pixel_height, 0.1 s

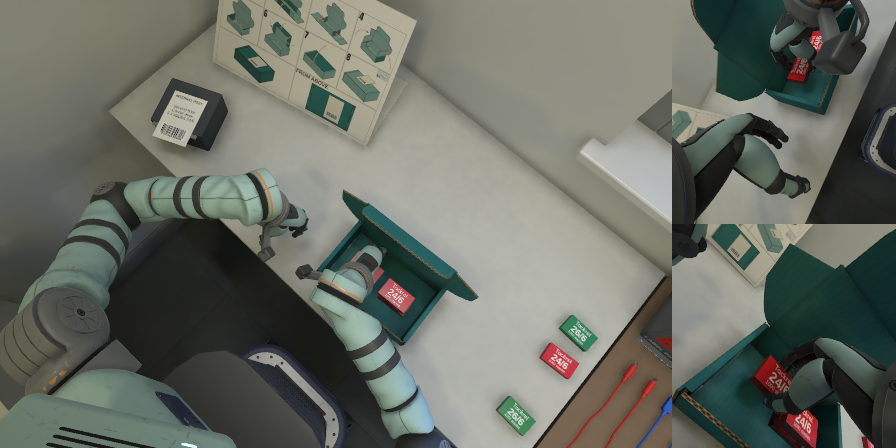R 62 984 208, 1 100 -1, 63 0 77, 33, tips 13 17 104, 18 62 105, 3 63 105. L -100 931 257, -38 91 -19, -81 -42 -41, 54, tips 13 -6 105, 18 -73 106, 3 -73 105. Base. Camera 1058, 1 96 29, 100 -1 0

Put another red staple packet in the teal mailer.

R364269046501500501485t500513497i500492498m500494498 L279235127500500500501t500500500i500500500m500500500 B500500500
